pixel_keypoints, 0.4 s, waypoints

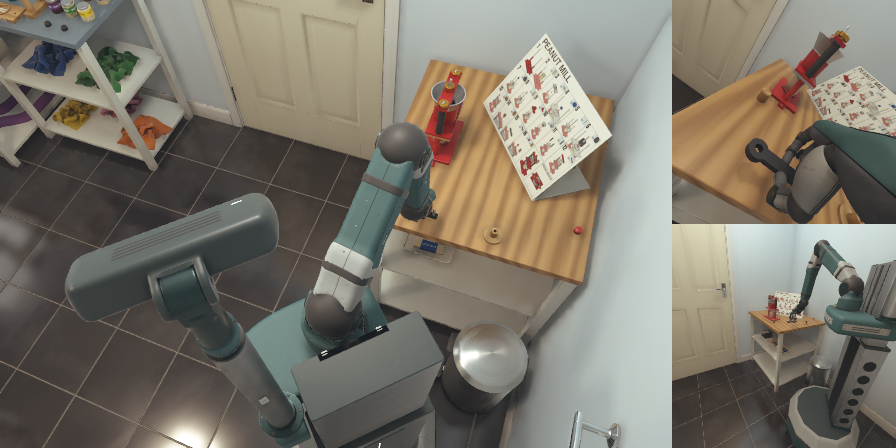R 251 -33 1529, 5 51 86, 51 -76 41, 6, tips 18 32 106, 19 61 108, 6 45 63. Base. Camera 2125, -6 -51 -86

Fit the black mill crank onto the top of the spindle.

R587448500582485502584478499t500510495i501489494m500500500 B500500537
